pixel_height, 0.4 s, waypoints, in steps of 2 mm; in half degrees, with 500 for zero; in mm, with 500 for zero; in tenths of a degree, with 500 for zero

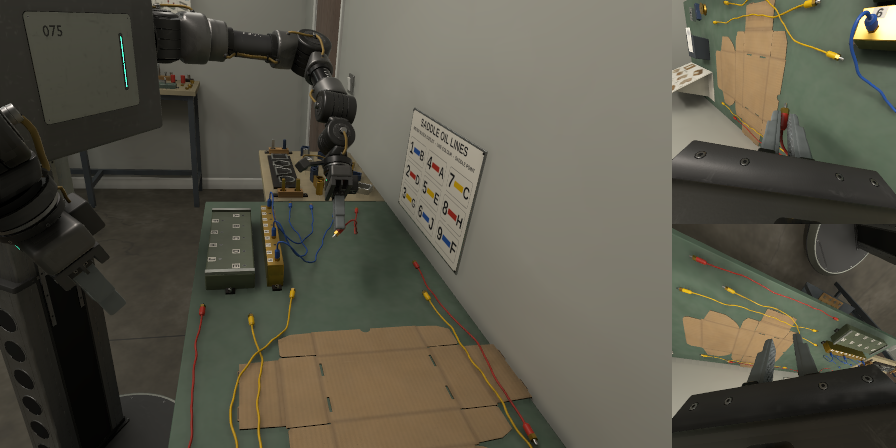R -233 307 399, 26 91 32, -78 0 63, 26. L 45 428 862, 10 75 -65, -10 66 74, 11. Base. Camera 1496, 4 44 90, 100 -9 0

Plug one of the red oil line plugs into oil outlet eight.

R103294594 L332220538502516491489 B500500500
